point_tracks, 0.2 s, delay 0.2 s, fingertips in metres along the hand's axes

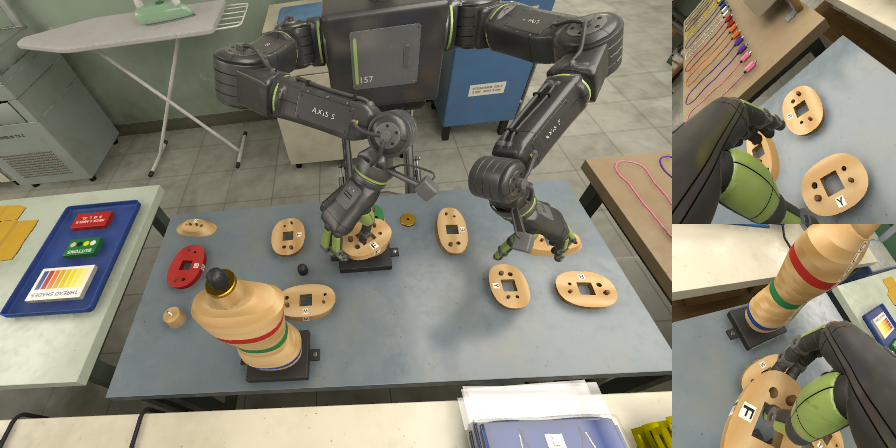R 31 41 629, 12 60 79, -84 49 -24, 29, tips 15 25 124, 24 69 125, 7 69 125, -10 42 56, -22 41 51. L 370 58 647, 11 61 79, -99 3 11, 93, tips 15 7 124, 21 -101 126, 4 -101 125, -13 -101 122, -28 -101 104. Base. Camera 738, -11 -61 -78
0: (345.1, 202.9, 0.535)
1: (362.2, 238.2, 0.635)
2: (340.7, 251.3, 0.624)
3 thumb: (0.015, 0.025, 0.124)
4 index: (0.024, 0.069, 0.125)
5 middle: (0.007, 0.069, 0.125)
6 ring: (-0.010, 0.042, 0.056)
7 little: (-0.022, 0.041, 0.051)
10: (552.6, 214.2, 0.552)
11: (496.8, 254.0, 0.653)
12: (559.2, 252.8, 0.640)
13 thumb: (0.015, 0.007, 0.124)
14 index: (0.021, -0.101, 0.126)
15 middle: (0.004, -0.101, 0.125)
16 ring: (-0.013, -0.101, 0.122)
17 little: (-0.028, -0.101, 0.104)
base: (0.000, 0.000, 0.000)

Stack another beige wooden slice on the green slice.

0: (348.7, 189.7, 0.527)
1: (358.6, 227.6, 0.630)
2: (349.9, 241.0, 0.614)
3 thumb: (0.018, 0.054, 0.114)
4 index: (0.022, 0.053, 0.121)
5 middle: (0.006, 0.055, 0.120)
6 ring: (-0.011, 0.042, 0.056)
7 little: (-0.021, 0.041, 0.051)
10: (552.4, 214.2, 0.552)
11: (496.7, 254.0, 0.653)
12: (559.2, 252.8, 0.640)
13 thumb: (0.015, 0.008, 0.124)
